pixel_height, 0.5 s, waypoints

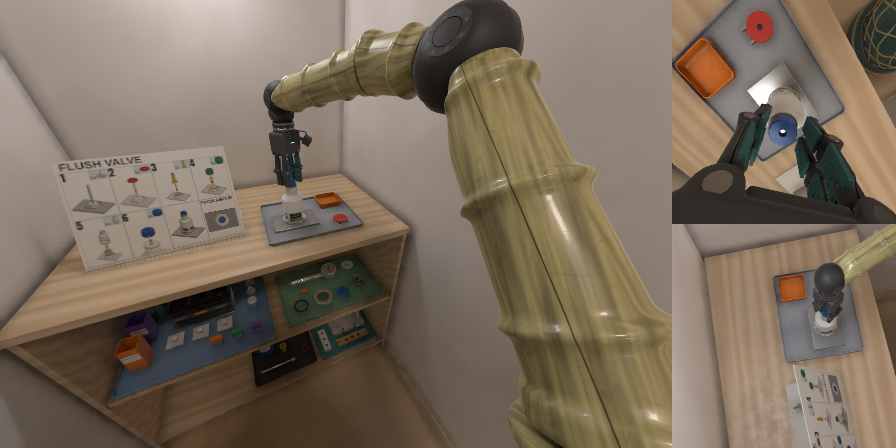R -153 276 706, 0 100 1, -52 1 -86, 43. Base. Camera 451, 0 54 84, 100 0 0

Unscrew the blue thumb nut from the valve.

R289177174500499500483
